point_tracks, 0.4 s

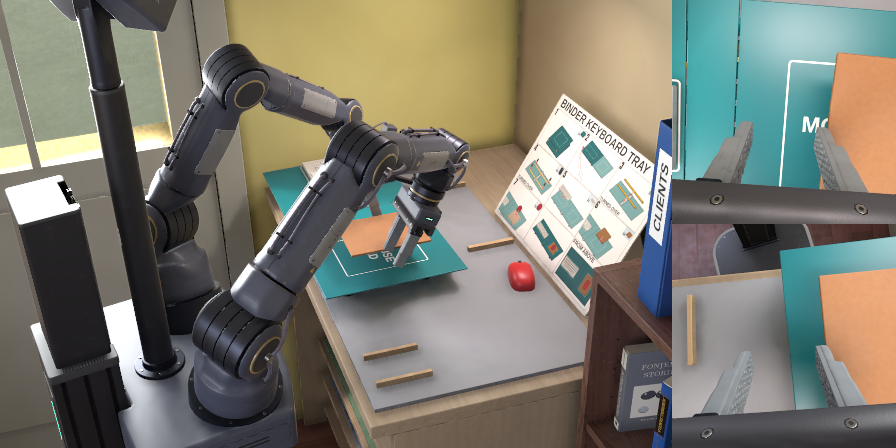R 114 56 1812, -40 85 34, -26 -46 85, 53. L 74 -42 1984, 29 78 56, 27 49 -83, 52. Base. Camera 1111, -6 -86 -51
0: (420.8, 198.3, 1.772)
1: (400.1, 261.1, 1.781)
2: (388.2, 242.9, 1.843)
10: (354.2, 156.8, 1.917)
11: (375.5, 211.3, 1.954)
12: (365.1, 195.1, 2.014)
base: (0.000, 0.000, 0.000)

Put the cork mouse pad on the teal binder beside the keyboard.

0: (420.3, 196.7, 1.773)
1: (400.2, 259.8, 1.783)
2: (387.6, 240.6, 1.847)
10: (354.3, 157.4, 1.915)
11: (375.7, 212.6, 1.949)
12: (364.9, 196.3, 2.011)
